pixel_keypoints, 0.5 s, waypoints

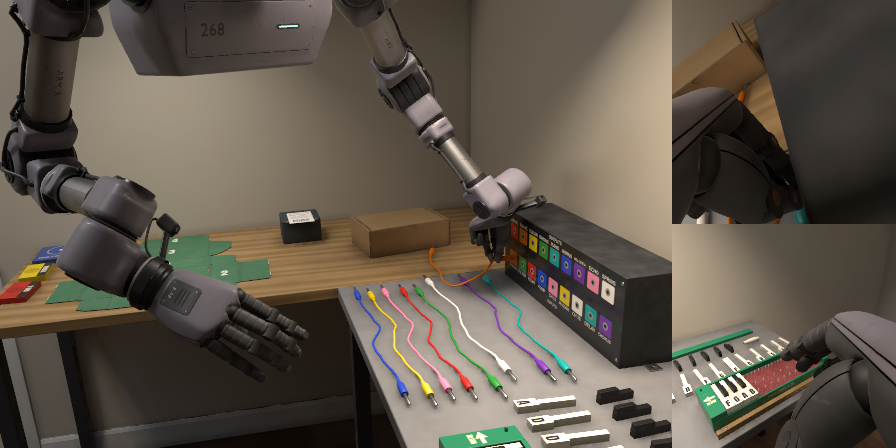R -87 137 749, 62 59 52, 66 -3 -75, 96, tips 15 -12 123, 26 105 124, 5 106 125, -16 106 122, -40 102 103. L 388 76 1471, 13 94 31, 26 27 -93, 0, tips 14 -36 125, 21 -52 126, 5 -49 127, -12 -41 61, -27 -39 55. Base. Camera 596, -6 -95 -29

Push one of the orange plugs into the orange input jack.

R360587500406657500460672500t500500500i500500500r500500500 L661474500666546500661542500t504473490i499516494m500514492r500500500l500500500 B500500500
